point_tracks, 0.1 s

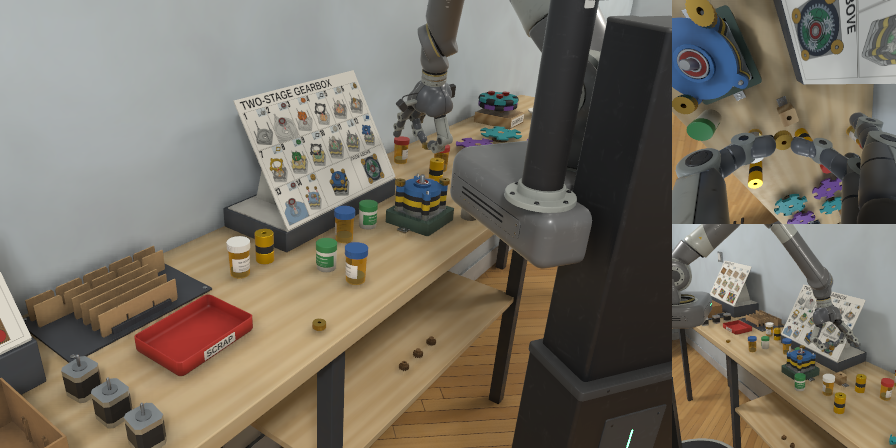R 233 -204 1551, 1 77 64, -46 -56 69, 17, tips 0 -22 157, 30 94 177, 0 18 160, -30 99 175. Base. Camera 647, 1 -90 -44
0: (430.5, 101.2, 1.475)
1: (430.2, 146.8, 1.539)
2: (422.0, 139.9, 1.564)
3: (0.000, -0.022, 0.157)
4: (0.030, 0.094, 0.177)
5: (0.000, 0.018, 0.160)
6: (-0.030, 0.099, 0.175)
base: (0.000, 0.000, 0.000)

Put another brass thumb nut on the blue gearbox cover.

0: (429.5, 106.6, 1.430)
1: (428.5, 152.1, 1.498)
2: (424.2, 147.6, 1.514)
3: (0.000, -0.017, 0.155)
5: (0.000, 0.010, 0.157)
